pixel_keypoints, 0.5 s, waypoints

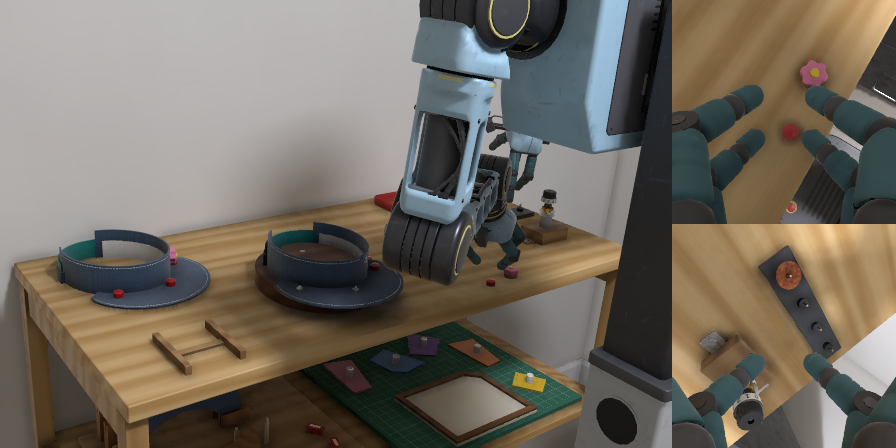R 353 -99 1609, -19 75 63, -3 -65 76, 112, tips 19 -89 118, 19 88 118, -19 23 131, -19 -23 131. L 274 50 1379, 20 56 80, 91 19 -36, 27, tips 18 22 131, 19 -21 131, -19 -22 131, -19 22 131. Base. Camera 1365, 5 -94 -34

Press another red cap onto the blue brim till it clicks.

R691355502677456502664398502i500500500m500500499r500500500 L652502507671562506642553508i500500500m500500500r500500500 B500500500
